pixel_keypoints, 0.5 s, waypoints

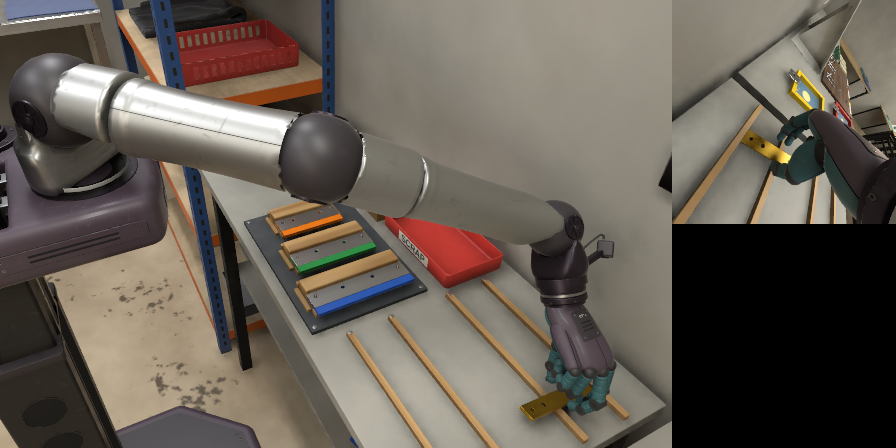R 329 235 787, -14 82 56, 47 56 -69, 32, tips 15 23 125, 24 71 126, 6 70 125, -10 40 66, -22 39 60. Base. Camera 1552, 0 -79 -61

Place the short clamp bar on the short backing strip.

R766653508720721507745759511t500500500i500500500m500500500r500500500l500500500
